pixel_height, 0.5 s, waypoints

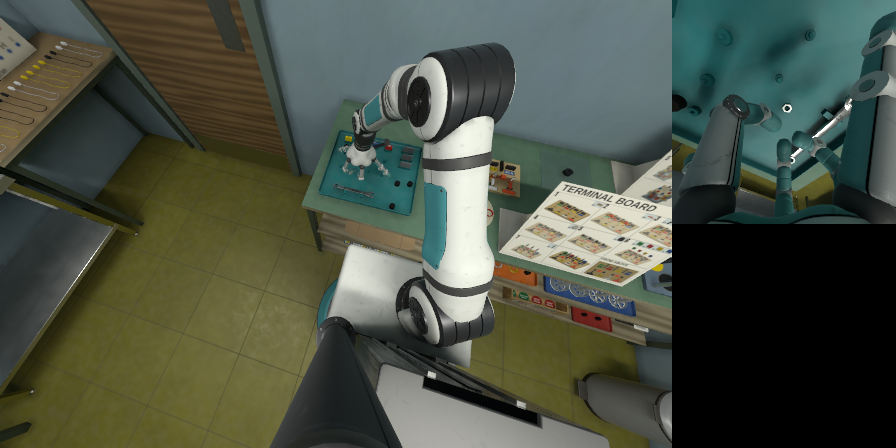R 92 762 524, 0 100 0, -54 0 -84, 19, tips 0 -18 133, 113 -37 129, 10 15 132, -10 14 132, -113 -37 129. Base. Camera 818, 0 93 36, 100 0 0

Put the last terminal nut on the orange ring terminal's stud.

R358178002500500500501t500500500i500500500m500500500r500500500l501500500 B500500500
